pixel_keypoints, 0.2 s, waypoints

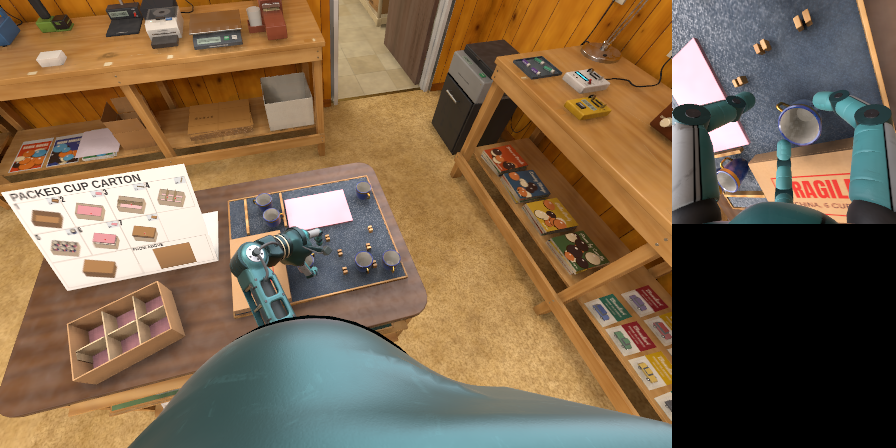R -77 87 832, 26 28 92, -63 78 -6, 72, tips 0 -44 152, 38 22 152, -38 22 152. Base. Camera 811, 0 -55 -83

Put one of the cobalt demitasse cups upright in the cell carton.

R455531499481526500463561500t500500500i494497501m507496501 B500500500
